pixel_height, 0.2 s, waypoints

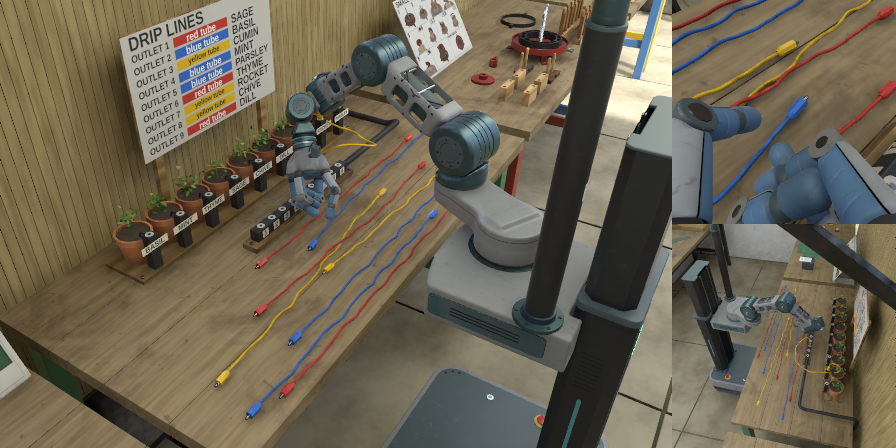R -61 867 1257, 13 75 -65, -87 40 30, 17, tips 0 -41 157, -17 0 123, 0 -5 145, 23 0 94. Base. Camera 916, -1 58 82, 100 1 0

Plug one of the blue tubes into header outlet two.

R304231029500500500498t500500500i494500491m500497497r501500504 B500500500
